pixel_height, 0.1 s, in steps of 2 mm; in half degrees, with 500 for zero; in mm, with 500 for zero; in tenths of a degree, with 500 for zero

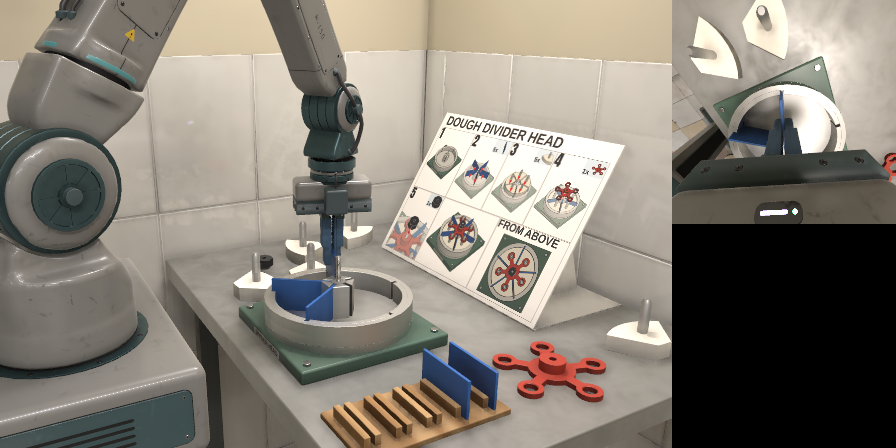R -7 338 927, 0 100 0, 98 0 18, 3. Base. Camera 1257, 0 30 96, 100 0 0

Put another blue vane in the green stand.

R331265452500500500497 B500500500
